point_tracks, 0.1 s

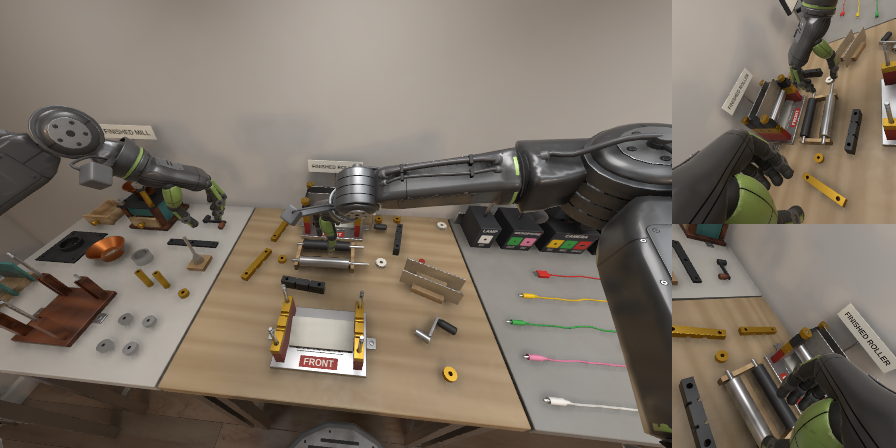R -23 35 550, 0 74 67, -39 -62 68, 42, tips 15 19 125, 21 75 126, 4 76 125, -12 76 122, -28 78 110. L -274 -14 486, 0 74 67, -81 39 -43, 29, tips 15 -25 125, 21 -69 126, 5 -69 125, -12 -70 121, -27 -71 110. Base. Camera 551, 0 -74 -67
0: (323.7, 196.7, 0.469)
1: (330.2, 246.9, 0.529)
2: (320.7, 229.7, 0.571)
3: (0.015, 0.019, 0.125)
4: (0.021, 0.075, 0.126)
5: (0.004, 0.076, 0.125)
6: (-0.012, 0.076, 0.122)
7: (-0.028, 0.078, 0.110)
10: (177.9, 164.1, 0.405)
11: (191.1, 221.0, 0.475)
12: (216.1, 212.0, 0.496)
13: (0.015, -0.025, 0.125)
14: (0.021, -0.069, 0.126)
15: (0.005, -0.069, 0.125)
16: (-0.012, -0.070, 0.121)
17: (-0.027, -0.071, 0.110)
base: (0.000, 0.000, 0.000)

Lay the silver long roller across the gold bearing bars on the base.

0: (321.6, 204.6, 0.503)
1: (326.1, 251.5, 0.562)
2: (320.9, 233.9, 0.606)
10: (178.0, 164.2, 0.405)
11: (191.2, 221.0, 0.475)
12: (216.2, 212.1, 0.496)
13: (0.015, -0.024, 0.125)
14: (0.021, -0.070, 0.126)
17: (-0.027, -0.072, 0.110)
